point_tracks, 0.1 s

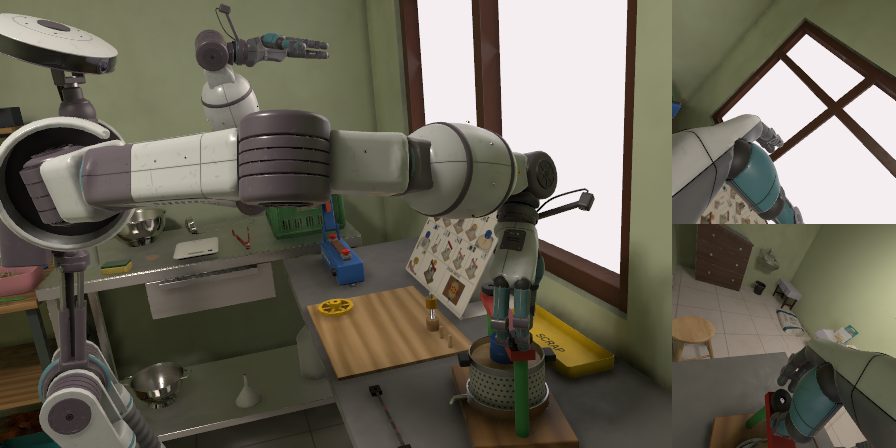R 296 168 855, 12 96 26, -55 28 -79, 43, tips 21 26 153, 34 90 155, 9 90 154. L -63 -449 1360, 93 16 -33, -36 25 -90, 119, tips 21 14 152, 30 -130 154, 6 -130 154. Base. Camera 631, -11 -96 -26
0: (517.5, 257.3, 0.824)
1: (524.9, 319.5, 0.879)
2: (513.8, 336.6, 0.830)
3: (0.021, 0.026, 0.153)
4: (0.034, 0.090, 0.155)
5: (0.009, 0.090, 0.154)
10: (268.5, 44.6, 1.399)
11: (298.9, 45.7, 1.297)
12: (320.9, 48.1, 1.422)
13: (0.021, 0.014, 0.152)
14: (0.030, -0.130, 0.154)
15: (0.006, -0.130, 0.154)
base: (0.000, 0.000, 0.000)

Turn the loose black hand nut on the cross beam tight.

0: (517.1, 256.3, 0.822)
1: (515.8, 318.1, 0.884)
2: (522.3, 336.3, 0.824)
3: (0.022, 0.026, 0.153)
5: (0.008, 0.090, 0.154)
10: (268.1, 44.5, 1.399)
11: (298.4, 45.6, 1.297)
12: (320.4, 47.9, 1.422)
13: (0.021, 0.013, 0.152)
